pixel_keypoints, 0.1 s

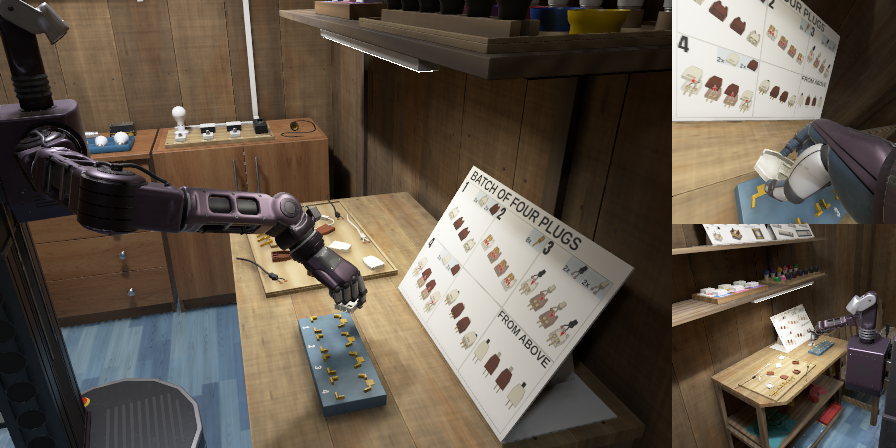R 22 138 910, 18 81 55, 83 18 -53, 20, tips 13 17 105, 13 62 105, 5 38 56, -8 34 50, -18 34 45. Base. Camera 587, -2 -91 -42

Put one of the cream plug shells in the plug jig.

R494556448506632446515641450t500505499i500495499m500500500r500500500l500500500 B500500500
